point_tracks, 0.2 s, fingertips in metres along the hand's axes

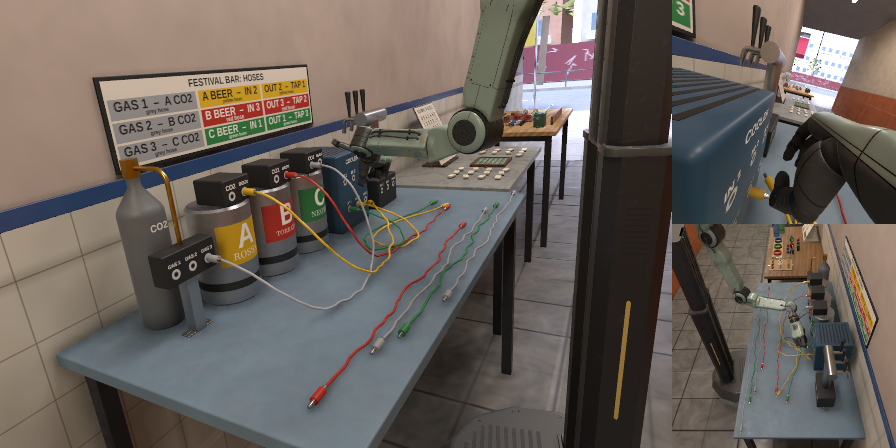R 107 -141 1546, -11 71 69, 56 -53 64, 9, tips 22 36 129, 24 76 131, 8 53 90, -14 48 79. Base. Camera 1309, -9 -95 -31
0: (373.2, 150.8, 1.463)
1: (364.9, 182.5, 1.537)
2: (369.4, 178.3, 1.556)
3 thumb: (0.022, 0.036, 0.129)
4 index: (0.024, 0.076, 0.131)
5 middle: (0.008, 0.053, 0.090)
6 ring: (-0.014, 0.048, 0.079)
base: (0.000, 0.000, 0.000)

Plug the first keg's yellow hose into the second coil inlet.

0: (373.5, 151.1, 1.462)
1: (365.6, 182.3, 1.538)
2: (369.1, 179.1, 1.552)
3 thumb: (0.022, 0.041, 0.129)
4 index: (0.024, 0.071, 0.131)
6 ring: (-0.014, 0.049, 0.079)
